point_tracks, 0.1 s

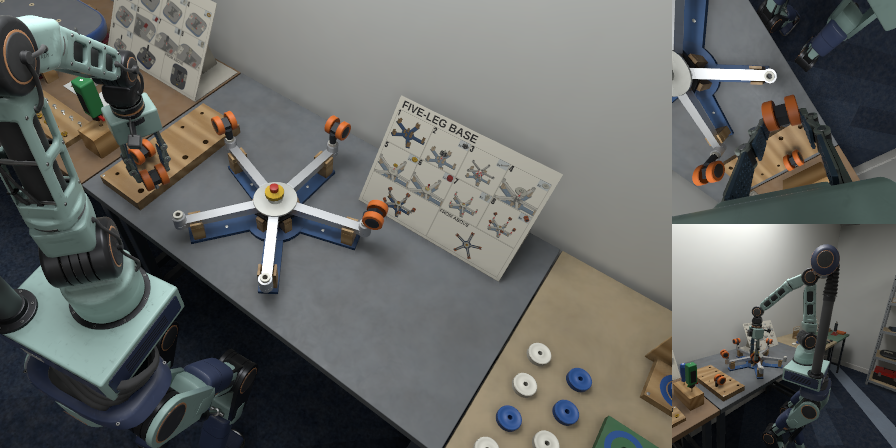R -424 -128 1175, -6 57 82, -83 43 -35, 52. Base. Camera 1091, 4 -59 -80
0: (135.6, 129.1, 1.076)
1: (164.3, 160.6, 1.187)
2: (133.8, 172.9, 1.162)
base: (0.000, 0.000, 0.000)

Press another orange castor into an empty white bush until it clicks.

0: (158.7, 133.5, 1.057)
1: (184.7, 167.5, 1.164)
2: (157.2, 176.5, 1.146)
